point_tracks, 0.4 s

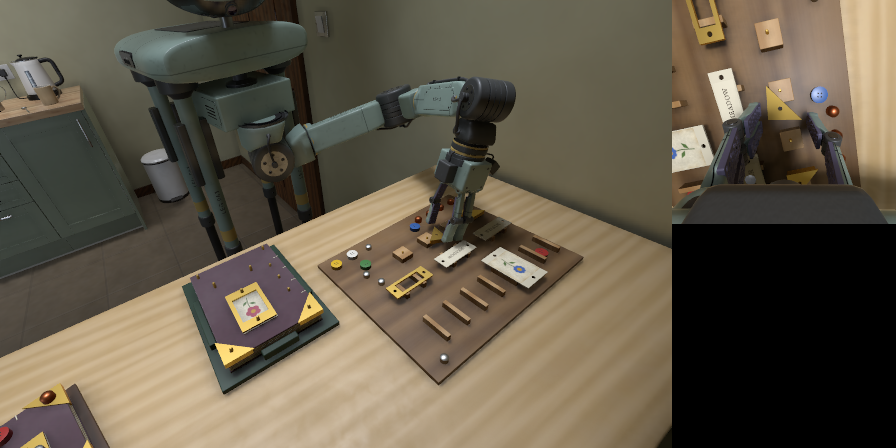R 219 1 695, -14 85 50, -38 -51 77, 58. Base. Camera 1324, -10 -81 -58
0: (460.6, 168.6, 0.635)
1: (454.1, 233.4, 0.665)
2: (430.3, 214.0, 0.725)
base: (0.000, 0.000, 0.000)

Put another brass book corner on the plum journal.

0: (459.4, 172.0, 0.638)
1: (453.0, 236.3, 0.668)
2: (429.4, 216.7, 0.728)
